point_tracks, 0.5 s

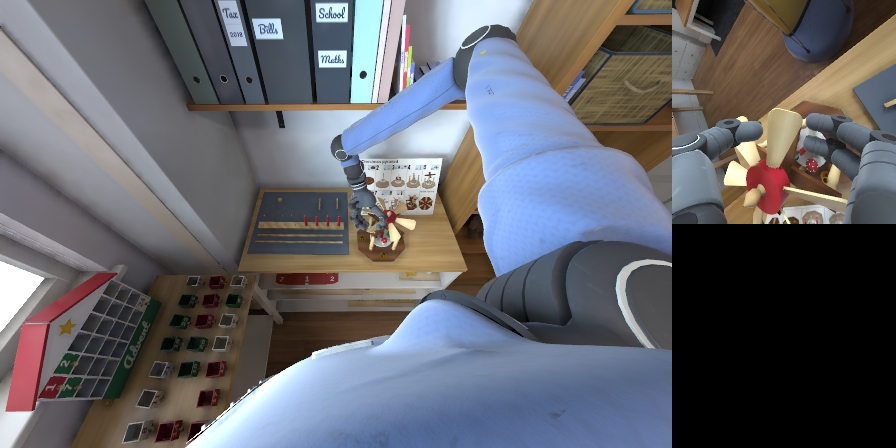R 152 18 946, 32 87 38, -67 -7 74, 48, tips 0 -36 158, 15 34 160, -15 35 160. Base. Head -23 53. Camera 972, 0 -60 -80
0: (363.2, 201.6, 0.900)
1: (377.7, 227.9, 0.920)
2: (364.9, 226.5, 0.971)
3: (0.000, -0.036, 0.158)
4: (0.015, 0.034, 0.160)
5: (-0.015, 0.035, 0.160)
base: (0.000, 0.000, 0.000)
head: (-0.403, 0.926)

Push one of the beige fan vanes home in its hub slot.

0: (363.3, 201.5, 0.903)
1: (376.9, 227.7, 0.926)
2: (365.6, 226.4, 0.971)
3: (0.000, -0.032, 0.158)
4: (0.015, 0.030, 0.160)
5: (-0.015, 0.030, 0.160)
head: (-0.401, 0.925)
